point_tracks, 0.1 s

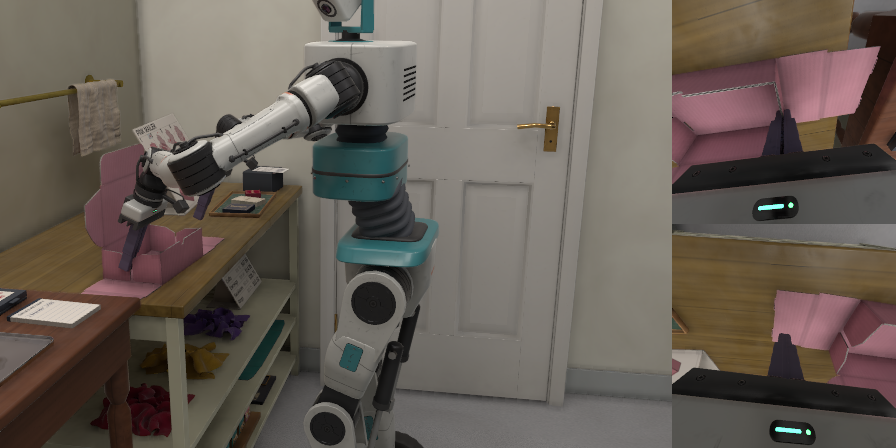R -373 -26 1990, -39 86 33, -24 25 -94, 0. L -479 91 1667, -37 87 33, -24 26 -94, 2. Base. Camera 577, 1 -96 -26
0: (212.9, 174.6, 1.949)
1: (199.8, 212.4, 1.999)
2: (196.8, 214.2, 1.980)
10: (140.4, 217.4, 1.627)
11: (123.0, 264.5, 1.657)
12: (127.9, 261.6, 1.677)
base: (0.000, 0.000, 0.000)

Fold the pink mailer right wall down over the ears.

0: (219.5, 183.1, 1.984)
1: (205.6, 219.6, 2.034)
2: (202.7, 221.4, 2.015)
10: (140.4, 217.5, 1.627)
11: (123.1, 264.4, 1.658)
12: (127.6, 261.7, 1.677)
